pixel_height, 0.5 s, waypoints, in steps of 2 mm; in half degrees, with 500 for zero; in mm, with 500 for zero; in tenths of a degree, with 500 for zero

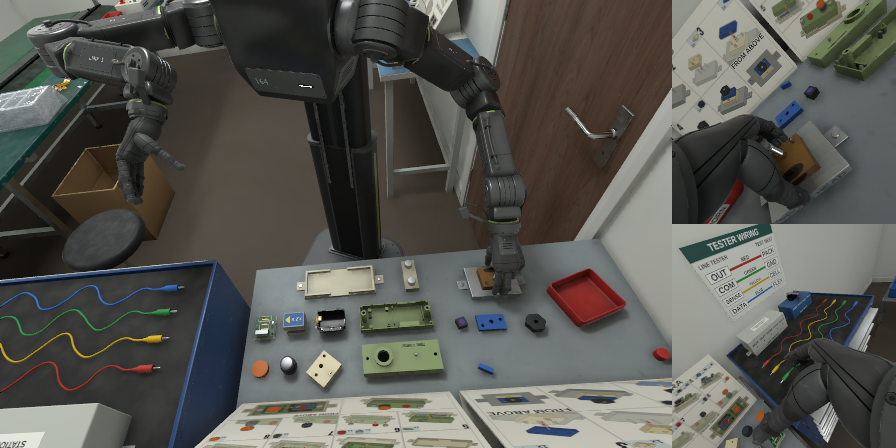R -366 373 450, 50 58 -65, -86 24 -44, 81, tips 13 -10 103, 18 89 104, 3 90 105, -11 90 102, -24 88 86. L 273 732 430, 0 100 0, -2 0 100, 65, tips 12 -1 105, 20 -78 105, 6 -78 105, -9 -34 55, -18 -33 50. Base. Camera 1563, -10 76 65, 99 13 0

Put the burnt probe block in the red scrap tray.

R155181595500500500500 L492275415500500500477t500491500i499508500m500509500r500500500l500500500 B500500500
